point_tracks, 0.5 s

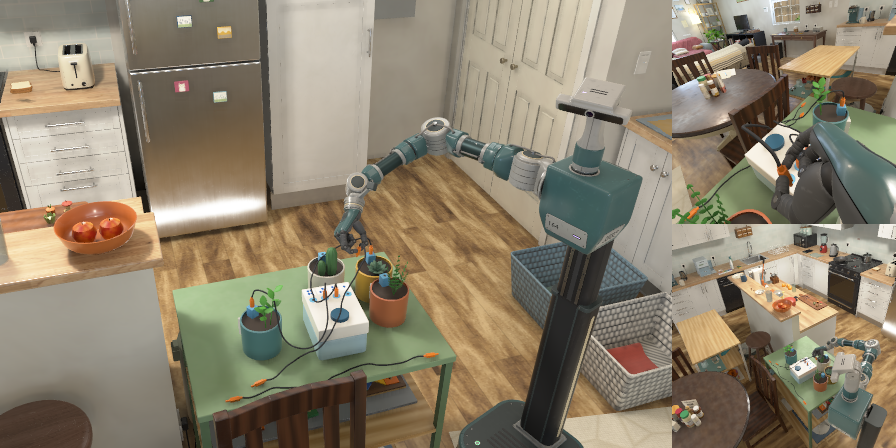R 70 89 1961, 41 91 -4, -78 32 -53, 2, tips 17 34 107, 18 57 108, 7 45 62, -10 44 55, -22 42 50. Base. Camera 1374, 2 -84 -54
0: (342.0, 216.2, 1.966)
1: (360.8, 250.9, 1.967)
2: (355.4, 253.4, 1.955)
3: (0.017, 0.034, 0.107)
4: (0.018, 0.057, 0.108)
5: (0.007, 0.045, 0.062)
6: (-0.010, 0.044, 0.055)
7: (-0.022, 0.042, 0.050)
base: (0.000, 0.000, 0.000)

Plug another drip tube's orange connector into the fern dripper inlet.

0: (339.8, 214.6, 2.009)
1: (365.0, 243.9, 2.006)
2: (361.2, 246.7, 1.993)
3: (0.019, 0.049, 0.099)
4: (0.022, 0.043, 0.099)
5: (0.007, 0.045, 0.063)
6: (-0.011, 0.043, 0.055)
7: (-0.022, 0.042, 0.051)
